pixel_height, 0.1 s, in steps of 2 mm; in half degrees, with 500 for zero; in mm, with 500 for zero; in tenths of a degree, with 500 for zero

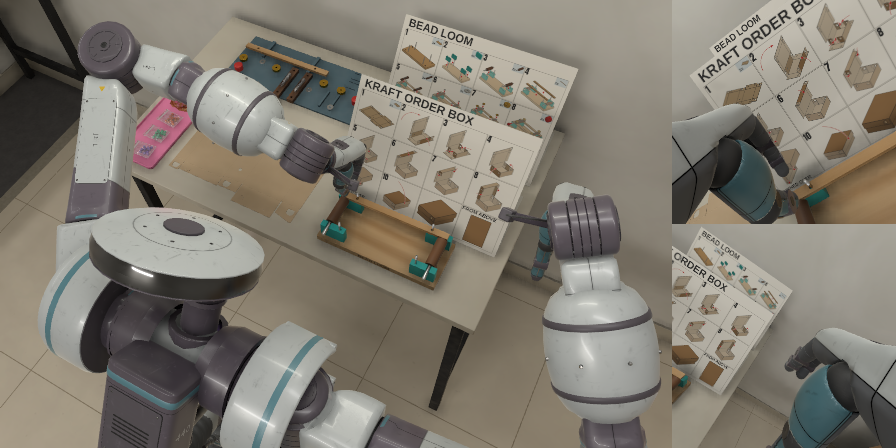R 332 942 546, -1 100 0, 47 0 88, 119, tips 21 -14 152, 30 130 154, 6 130 155. L -23 1139 819, 0 100 1, -47 1 -88, 10, tips 21 -37 153, 23 -79 155, 8 -54 93. Base. Camera 2068, -4 85 53, 100 5 0

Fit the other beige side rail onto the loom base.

R550237563500500500500t500500500i500500500 L326168466499499500499t500500500i500500500m500500500 B500500500
